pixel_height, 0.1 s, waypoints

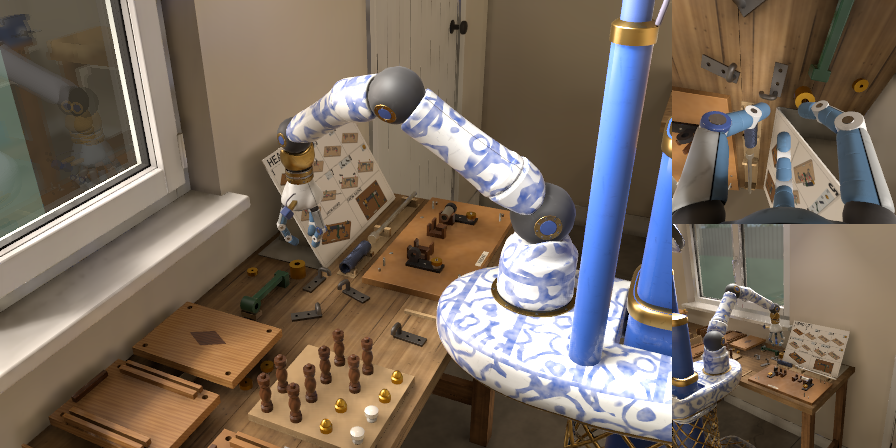R -102 772 1376, 3 100 5, -67 -2 74, 38, tips 0 -27 147, 24 14 147, -23 13 146. Base. Camera 893, -2 47 88, 100 5 0

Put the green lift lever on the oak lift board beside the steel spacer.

R274250112495472503500i499500500m499500500 B500500500
